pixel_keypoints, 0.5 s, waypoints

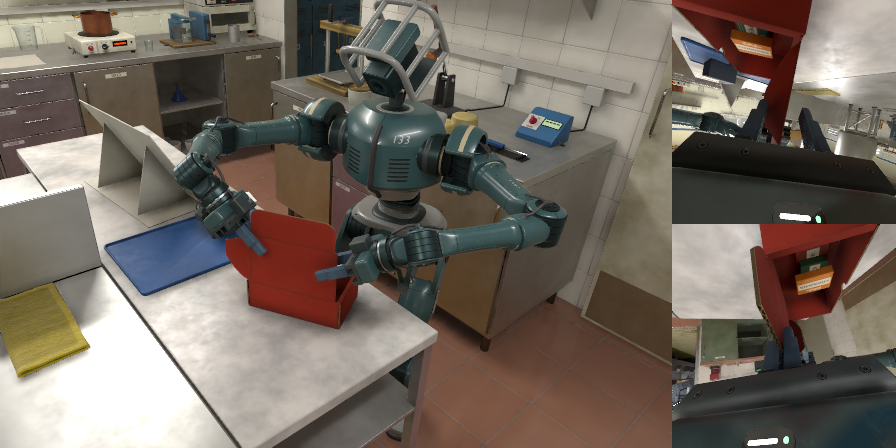R -157 50 1082, 64 75 15, 34 -45 82, 2. L -18 89 1046, -84 23 48, -35 45 -82, 44. Base. Camera 751, 3 -87 -50

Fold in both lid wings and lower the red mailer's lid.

R388471500423537503427532498 L541550498487572514491562482 B500499500
